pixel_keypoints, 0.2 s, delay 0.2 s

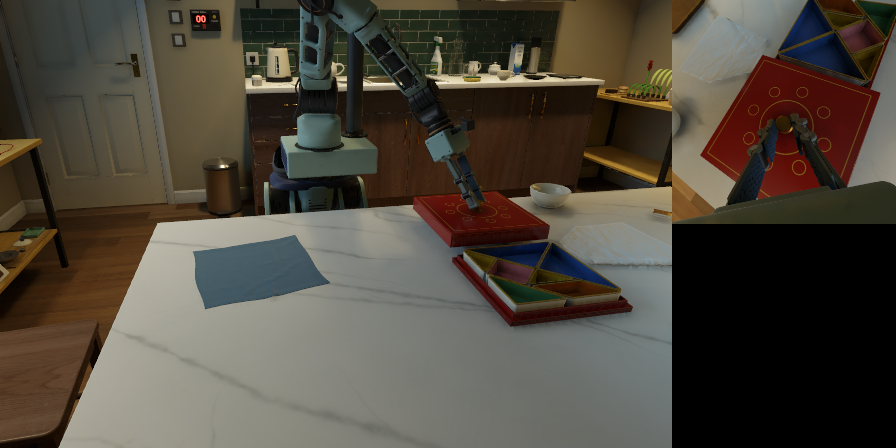R 345 -64 1115, 45 90 1, -63 32 -71, 25. Base. Camera 477, 0 -92 -40

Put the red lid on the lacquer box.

R629382427654449419651453434 B500500500
